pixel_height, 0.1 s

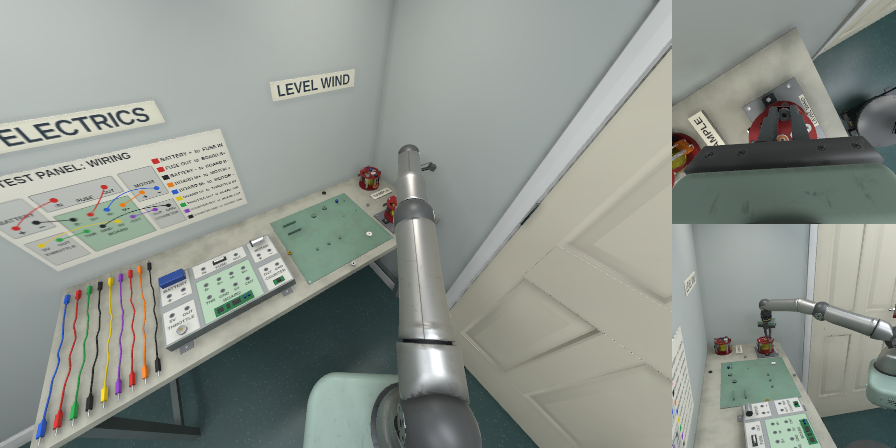R 323 617 755, 27 96 4, 15 0 -99, 17. Head 2 45. Camera 719, 0 71 70, 100 0 0

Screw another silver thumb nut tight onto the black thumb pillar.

R410199102500472500513
